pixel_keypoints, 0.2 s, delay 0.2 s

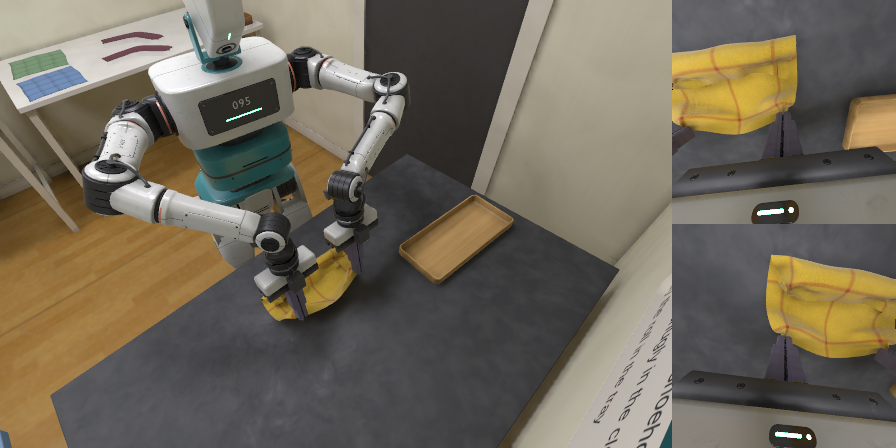R -84 209 854, 14 75 65, 76 -51 41, 2. L 57 112 933, 15 74 65, 76 -51 41, 2. Base. Camera 836, -5 -67 -74

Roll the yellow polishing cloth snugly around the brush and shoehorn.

R429536540446597515451592511 L491477532507532507503536510 B500500500
